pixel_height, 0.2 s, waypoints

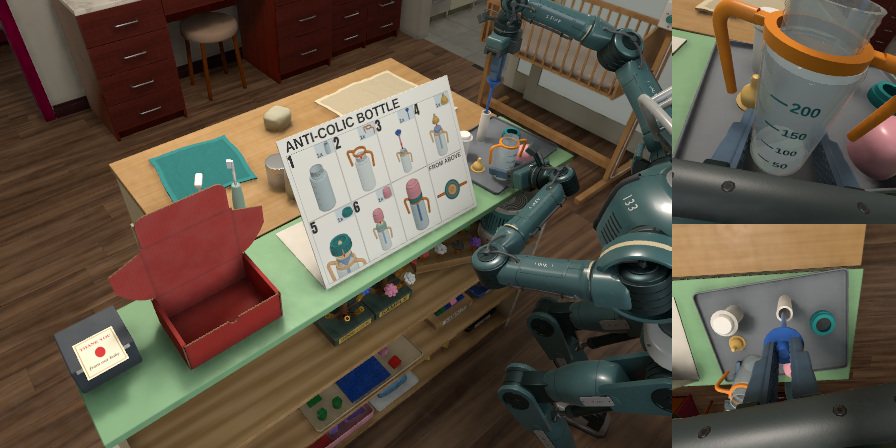R 445 706 1346, -1 100 0, 68 1 74, 13. L 466 901 1177, -49 38 79, 85 -1 53, 52. Base. Camera 928, 0 69 72, 100 0 0

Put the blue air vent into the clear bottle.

R498069241500500500498 L501167027500500500490 B500500500
